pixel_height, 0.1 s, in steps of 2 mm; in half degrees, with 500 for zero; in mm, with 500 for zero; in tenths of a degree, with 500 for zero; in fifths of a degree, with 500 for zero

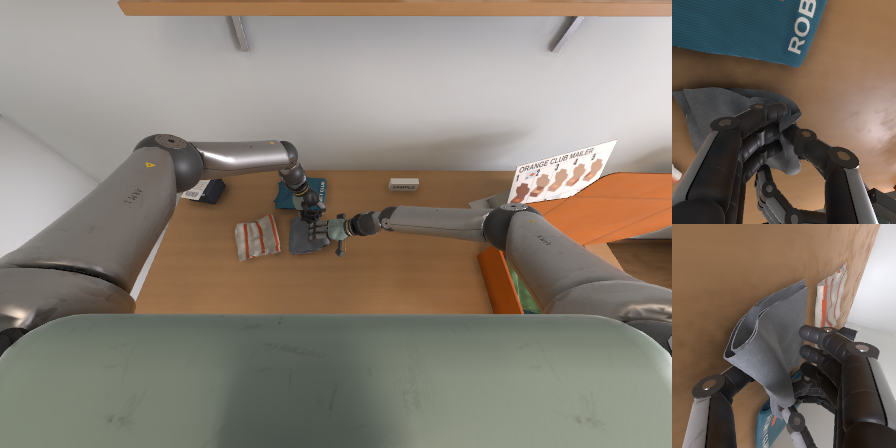R -73 759 380, -78 61 12, -62 -77 -13, 32, tips 0 -26 145, 23 24 146, 0 25 146, -23 25 146. L -78 745 455, 26 96 -10, 96 -25 9, 0, tips 0 8 143, 23 -7 145, 0 -10 147, -23 -6 145. Base. Head 0 60. Camera 1621, 0 87 49, 100 0 0

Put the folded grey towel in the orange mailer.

R316234432498499507501t500499500i500500500m500499500r500500500 L315216438500500500499t500495498i500500500m500506498r500500499 B500500500
